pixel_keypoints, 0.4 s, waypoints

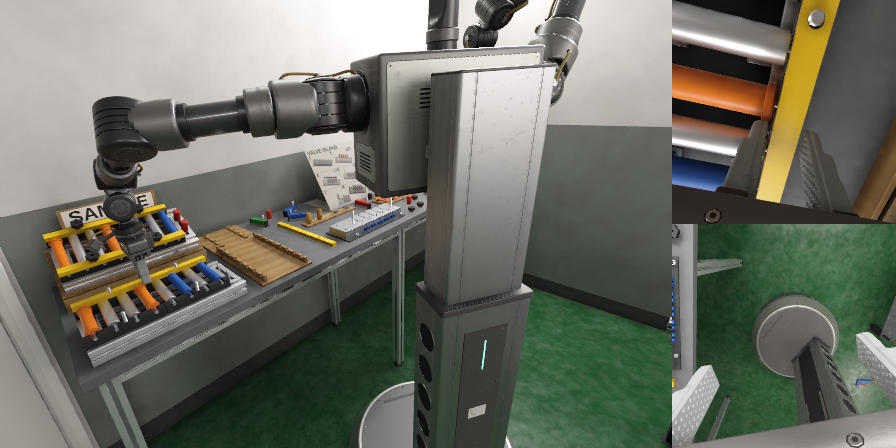R 437 -353 1062, 7 92 38, 92 9 -39, 110. L -525 144 918, 7 93 37, -68 -23 69, 27. Base. Camera 525, -7 -92 -38

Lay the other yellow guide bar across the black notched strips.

R639270500 L296510496305565499311576493 B500500500
